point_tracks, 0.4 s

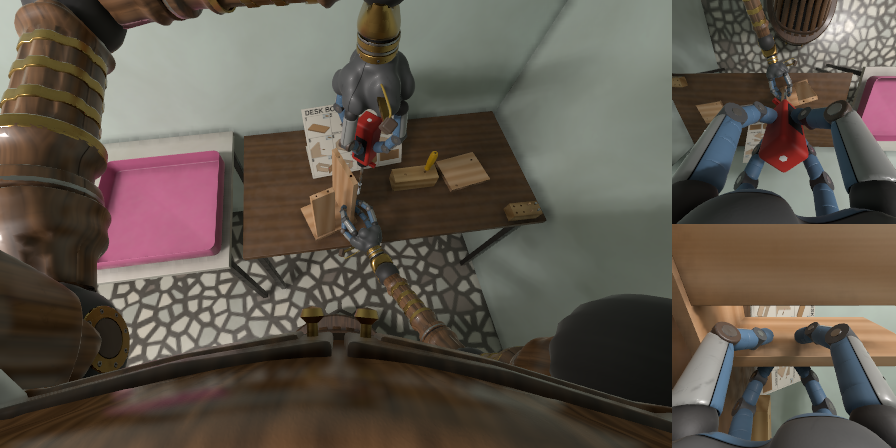R 56 -55 1087, -44 -82 38, 64 -58 -51, 50, tips 0 -35 179, 34 0 179, 0 35 179, -34 0 179. L 63 -173 571, 2 43 90, -61 72 -33, 35, tips 0 27 177, 27 0 177, 0 -27 177, -28 0 178. Base. Camera 1079, 0 -42 -91
0: (364.4, 234.6, 1.041)
1: (343.7, 214.1, 1.105)
2: (355.7, 203.2, 1.069)
3: (0.000, -0.035, 0.179)
4: (0.034, 0.000, 0.179)
5: (0.000, 0.035, 0.179)
6: (-0.034, 0.000, 0.179)
10: (371.8, 86.5, 0.463)
11: (358.1, 146.3, 0.562)
12: (373.6, 129.6, 0.580)
13: (0.000, 0.027, 0.177)
14: (0.027, 0.000, 0.177)
15: (0.000, -0.027, 0.177)
16: (-0.028, 0.000, 0.178)
base: (0.000, 0.000, 0.000)

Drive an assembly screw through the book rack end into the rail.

0: (356.9, 221.4, 1.064)
1: (337.1, 202.1, 1.128)
2: (348.6, 191.0, 1.092)
6: (-0.035, 0.000, 0.179)
10: (371.7, 86.0, 0.462)
11: (360.1, 143.7, 0.564)
12: (371.5, 131.5, 0.577)
13: (0.001, -0.004, 0.157)
14: (-0.018, -0.001, 0.144)
15: (-0.001, 0.018, 0.143)
16: (0.019, -0.001, 0.142)
